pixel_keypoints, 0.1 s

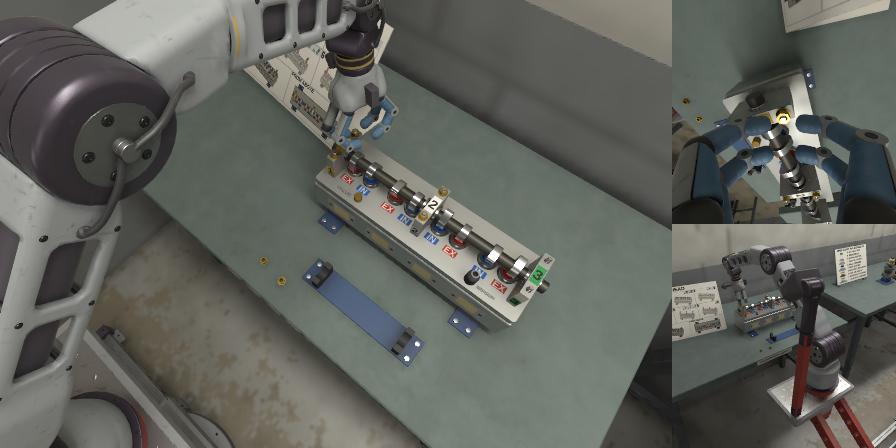R 47 -162 709, 12 56 82, 84 -49 22, 23, tips 18 -20 130, 18 19 131, -18 19 131, -18 -19 130. Base. Camera 1639, -1 -42 -91

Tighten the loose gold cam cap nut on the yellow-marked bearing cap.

R518288500522379499533351511t500500500i500500500m500500500r500500500
